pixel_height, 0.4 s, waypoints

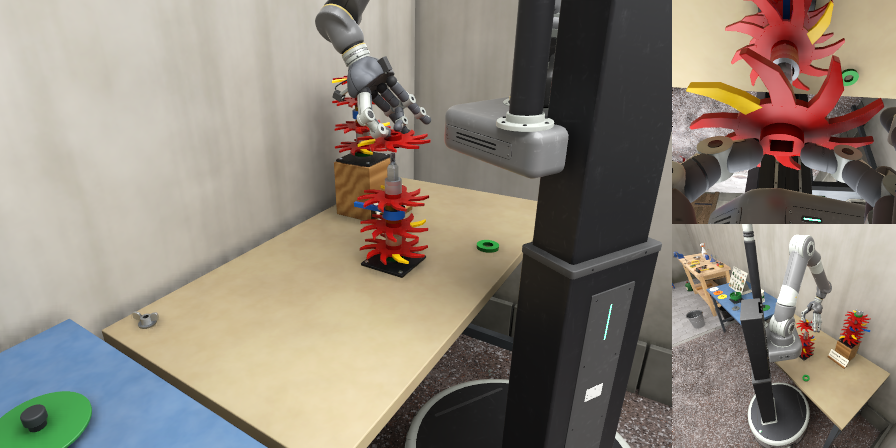R 115 270 1102, 40 86 -30, 60 0 80, 31, tips 0 -30 160, 30 94 176, 0 24 161, -30 102 174. Base. Camera 601, -2 41 91, 100 6 0

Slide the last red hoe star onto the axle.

R392141309497502502485t500521488i500500500m500470481r500507495
